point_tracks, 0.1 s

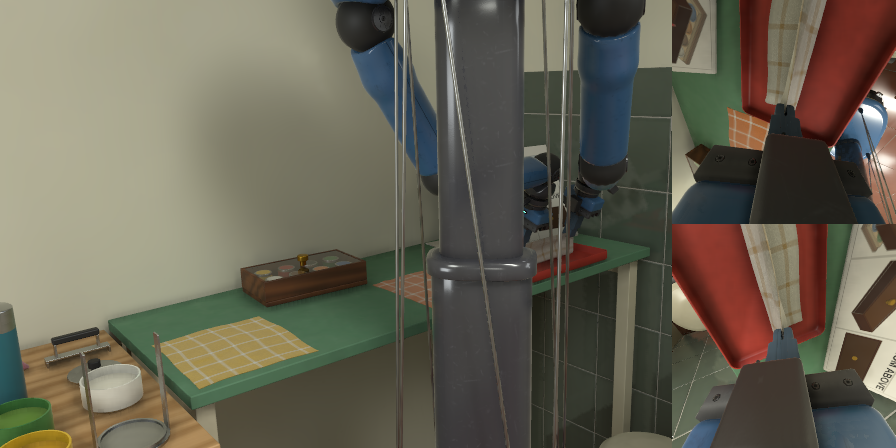R 631 20 1845, -17 84 52, -54 -52 66, 2. L 463 56 1735, -16 84 52, 54 51 -67, 2. Base. Camera 537, -6 -97 -22
0: (584.5, 192.4, 1.782)
1: (571.8, 232.7, 1.837)
2: (565.4, 228.3, 1.852)
10: (531.8, 204.4, 1.673)
11: (520.2, 247.2, 1.727)
12: (513.9, 242.5, 1.742)
base: (0.000, 0.000, 0.000)

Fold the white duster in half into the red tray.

0: (587.7, 196.7, 1.775)
1: (574.2, 236.5, 1.832)
2: (568.5, 232.5, 1.845)
10: (535.1, 208.6, 1.667)
11: (522.7, 250.8, 1.723)
12: (517.1, 246.5, 1.736)
